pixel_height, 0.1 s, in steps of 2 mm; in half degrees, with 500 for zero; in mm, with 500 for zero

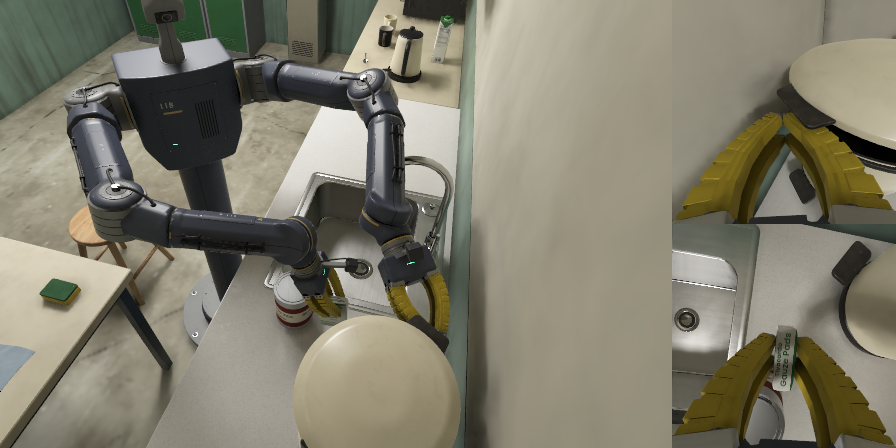R 36 843 497, 40 91 -10, -20 -2 -98, 20. L 201 631 319, 34 34 -88, -94 7 -33, 0. Camera 1897, 4 74 67, 100 -5 0

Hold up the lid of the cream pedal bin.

R332298558494498478483 L437327657498504486501
